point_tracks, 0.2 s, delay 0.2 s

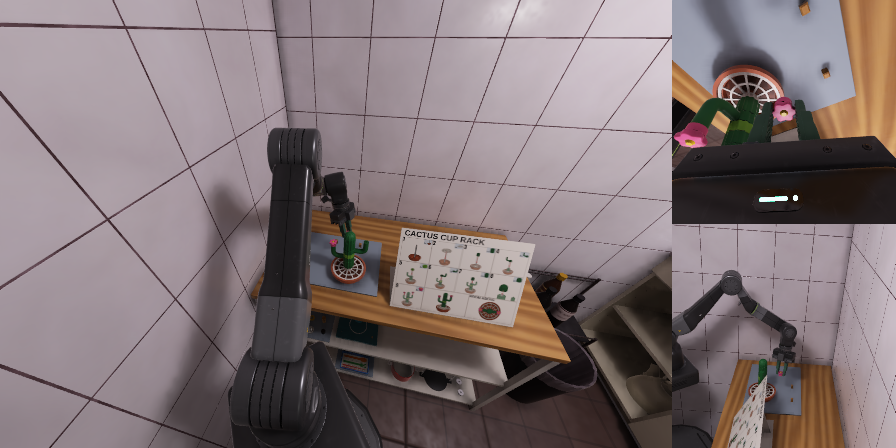R 46 37 938, 20 83 52, 58 -52 62, 26. Camera 1542, 0 -76 -65
0: (340.7, 206.8, 0.876)
1: (342.9, 234.9, 0.924)
2: (349.0, 228.8, 0.953)

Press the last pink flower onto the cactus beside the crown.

0: (353.8, 196.4, 0.804)
1: (357.8, 224.8, 0.864)
2: (359.5, 221.8, 0.878)
